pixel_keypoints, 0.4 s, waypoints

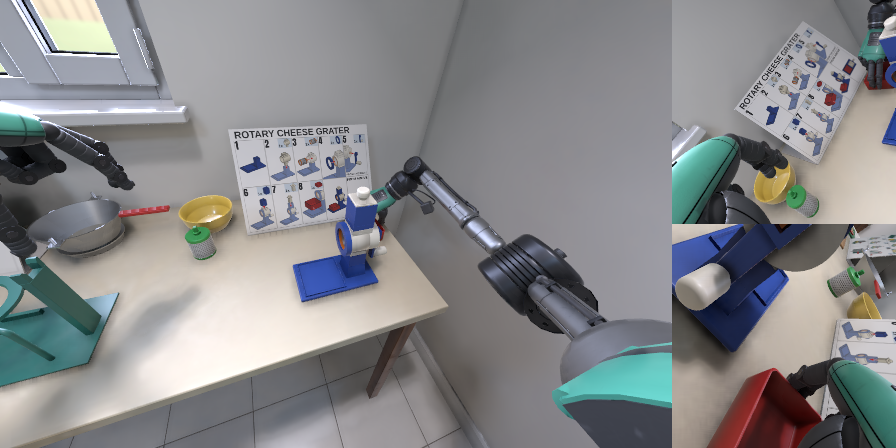R 90 9 703, -14 60 79, -95 16 -29, 88, tips 14 -5 125, 24 99 126, 6 97 125, -10 42 56, -22 42 51. L -291 -19 255, -3 66 75, -28 72 -64, 92, tips 15 7 125, 24 -100 126, 6 -100 126, -10 -40 66, -21 -39 60. Base. Camera 470, 6 -78 -62

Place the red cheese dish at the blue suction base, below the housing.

R531425399538474402506474427t501517502i499491502m500491500r500499501l500500500 L120295502182530502284429501t500500500i500500500m500500500r500500500l500500500 B500500500
